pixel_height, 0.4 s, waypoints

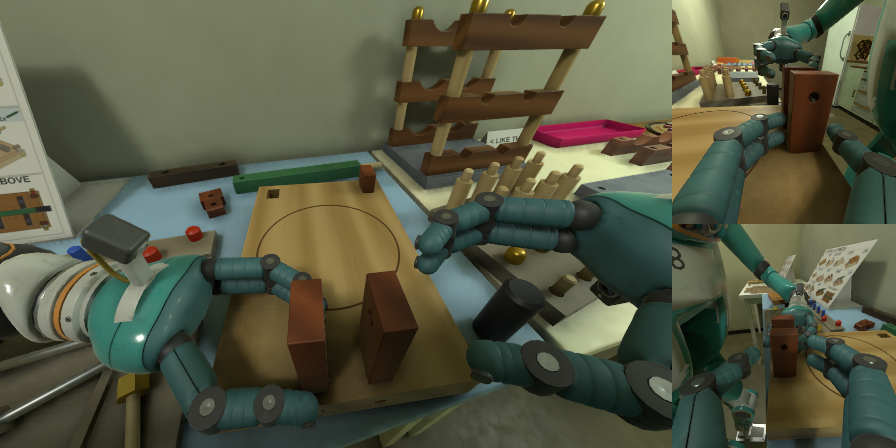R 76 120 77, -97 22 -9, -10 -3 99, 51, tips 0 -35 145, 12 33 146, -12 33 146. L -24 176 91, 99 11 -4, -4 2 -100, 46, tips 0 57 146, 12 -6 146, -12 -6 146. Base. Head 0 40. Camera 244, 0 64 77, 100 0 0

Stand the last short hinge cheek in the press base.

R462293124500500500501t500500500i500500500m500500500 L285314073500500500501t500501500i500500500m500500500 B500500500 E500500
